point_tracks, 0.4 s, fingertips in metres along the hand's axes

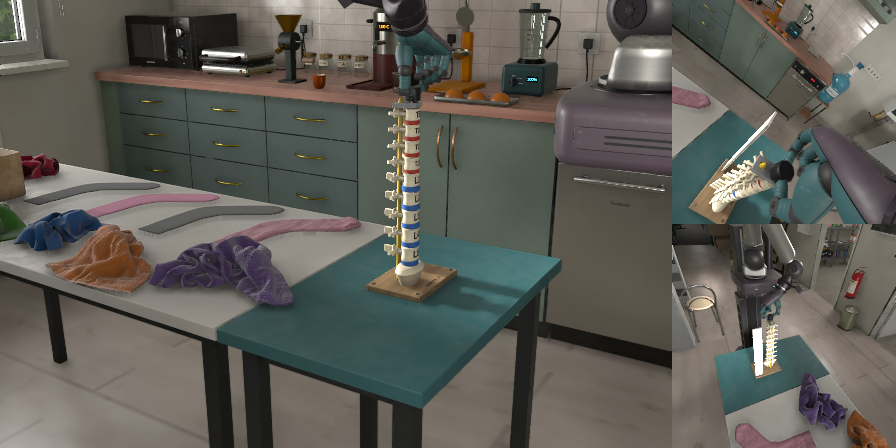R 136 -216 1300, 1 95 32, 53 -28 80, 11, tips 17 28 106, 18 64 108, 7 46 63, -10 43 56, -22 42 51. Base. Camera 561, -1 -95 -32
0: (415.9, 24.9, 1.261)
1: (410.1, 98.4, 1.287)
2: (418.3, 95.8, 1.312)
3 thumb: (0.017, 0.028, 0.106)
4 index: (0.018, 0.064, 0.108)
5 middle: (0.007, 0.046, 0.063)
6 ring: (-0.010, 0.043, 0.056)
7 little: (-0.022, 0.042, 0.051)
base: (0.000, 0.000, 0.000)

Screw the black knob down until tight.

0: (414.7, 25.3, 1.260)
1: (408.5, 97.9, 1.296)
2: (419.3, 97.1, 1.302)
3 thumb: (0.018, 0.040, 0.102)
4 index: (0.021, 0.051, 0.101)
5 middle: (0.007, 0.045, 0.063)
